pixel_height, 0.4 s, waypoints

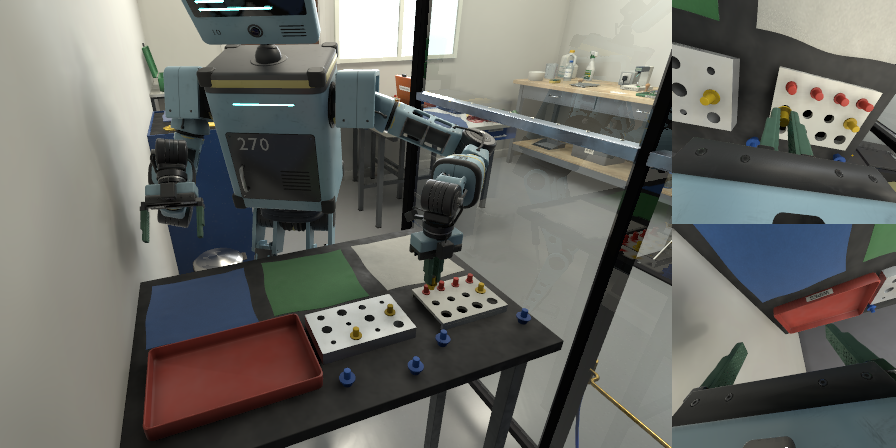R -387 428 807, 11 75 -66, 98 1 17, 110. L 222 541 783, 0 100 0, 94 0 35, 12. Base. Camera 629, -1 45 89, 100 2 0

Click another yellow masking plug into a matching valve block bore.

R172234201 L375285086500500500496 B500500500
